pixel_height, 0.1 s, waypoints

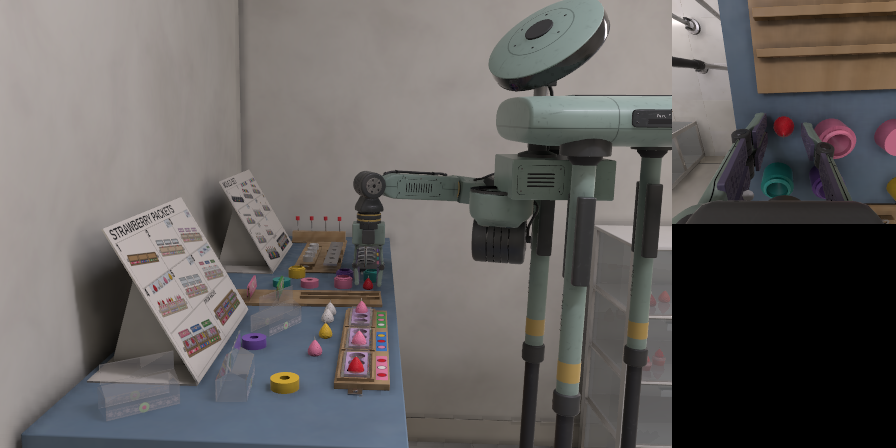R 86 417 1641, 0 100 0, -100 0 6, 44. Base. Camera 447, 0 16 99, 100 -1 0

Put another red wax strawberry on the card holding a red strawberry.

R367277030500500500475 B500500500
